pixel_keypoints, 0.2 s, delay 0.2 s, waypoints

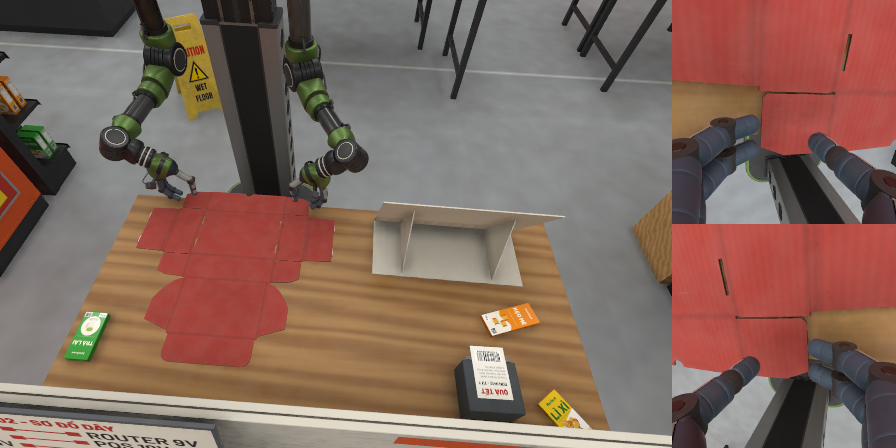R -472 -98 1213, 32 59 74, -95 14 29, 39, tips 0 -29 146, 12 28 147, -12 28 147. L -96 -74 1206, -32 57 75, -94 -25 -21, 40, tips 0 29 145, 12 -28 147, -12 -28 147. Base. Camera 955, 2 -61 -80

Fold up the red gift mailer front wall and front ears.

R329418512362454511347459510t500500500i500500500m500500500 L477431509456463509474471510t500500500i500500500m500500500 B500499500
